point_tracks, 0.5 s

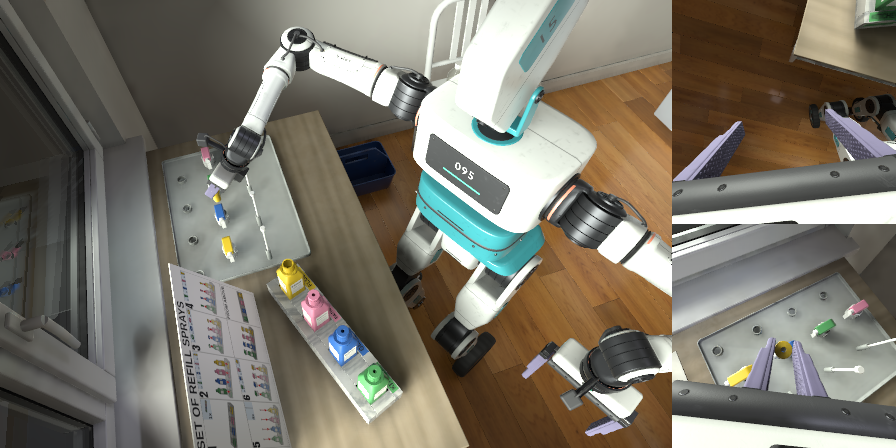R -333 -97 1241, -49 33 80, 33 -78 53, 27. L 427 333 867, 2 56 83, -66 -61 43, 128. Base. Camera 1168, -2 -56 -83
0: (225.8, 168.3, 1.144)
1: (208.5, 193.7, 1.228)
2: (216.7, 180.9, 1.253)
10: (586.5, 380.9, 0.768)
11: (526.3, 368.8, 0.899)
12: (594.3, 429.5, 0.835)
base: (0.000, 0.000, 0.000)

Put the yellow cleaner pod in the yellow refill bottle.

0: (254.2, 189.4, 1.070)
1: (236.5, 211.0, 1.162)
2: (240.0, 204.9, 1.172)
10: (586.5, 381.0, 0.768)
11: (526.3, 368.9, 0.899)
12: (594.2, 429.5, 0.835)
base: (0.000, 0.000, 0.001)
